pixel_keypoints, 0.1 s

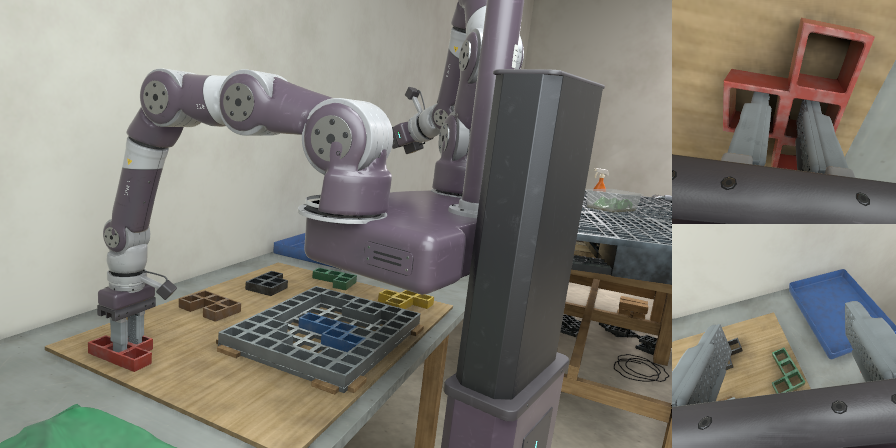R 117 -199 1332, -61 19 77, 73 -26 64, 94. L -400 236 1006, -8 97 21, -47 15 -87, 25. Base. Camera 496, 8 -98 -21

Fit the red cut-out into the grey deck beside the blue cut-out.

R579359500529388500559377500 L292593500288684511297678489
